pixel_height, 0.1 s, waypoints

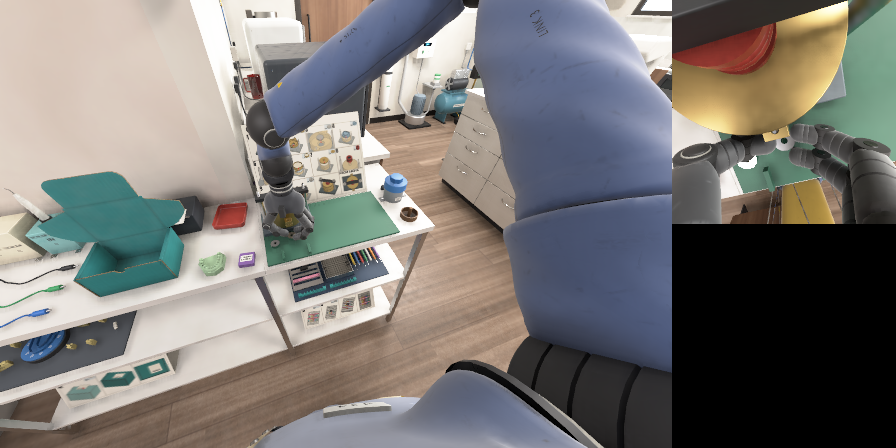R -143 533 484, 0 100 0, 100 0 0, 14, tips 0 -20 159, 15 16 160, -15 17 160. Camera 558, 0 71 71, 100 0 0

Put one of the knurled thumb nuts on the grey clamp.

R288219090500500500486t500513493i500491495m500490495
